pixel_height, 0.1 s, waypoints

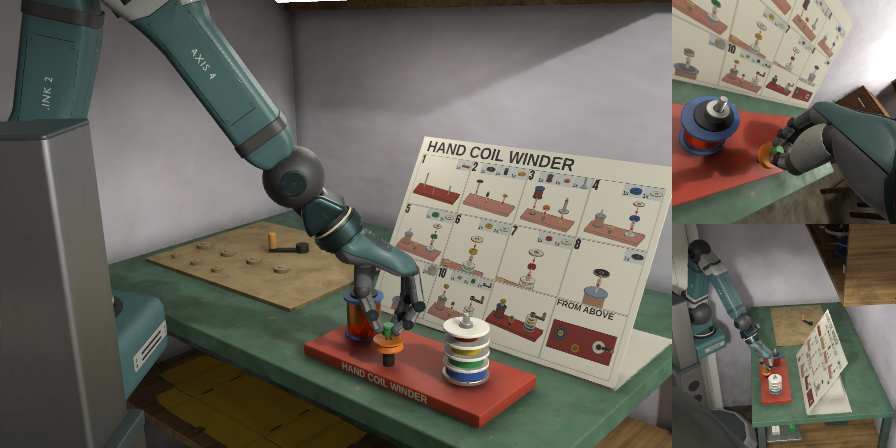R 53 414 913, 0 100 0, 100 0 5, 7, tips 15 35 124, 24 57 125, 6 58 125. Base. Camera 495, -1 29 96, 100 4 0

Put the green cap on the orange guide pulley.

R386326076500499500493t500504499i499498499m500498499
